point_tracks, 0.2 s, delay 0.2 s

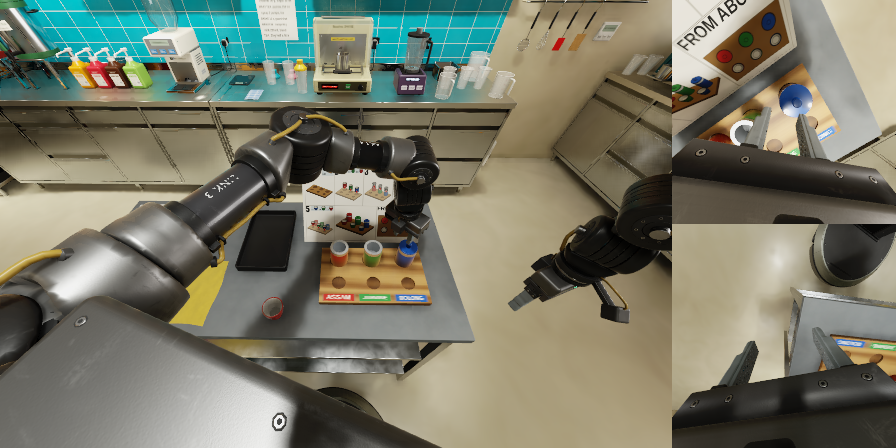R 440 169 532, 0 66 75, -94 25 -22, 76. L 202 35 705, 15 54 83, 67 55 -49, 36. Base. Head 20 49. Camera 704, 0 -66 -75
0: (569.2, 270.8, 0.442)
1: (545.1, 290.8, 0.543)
2: (512.7, 304.4, 0.521)
10: (406.5, 211.1, 0.606)
11: (410.2, 240.0, 0.691)
12: (395.0, 229.3, 0.718)
base: (0.000, 0.000, 0.000)
head: (0.349, 0.852)

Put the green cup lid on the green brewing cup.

0: (568.4, 270.4, 0.442)
1: (544.5, 290.5, 0.543)
2: (512.1, 304.0, 0.522)
10: (371.6, 210.2, 0.610)
11: (380.0, 237.2, 0.699)
12: (364.9, 227.7, 0.724)
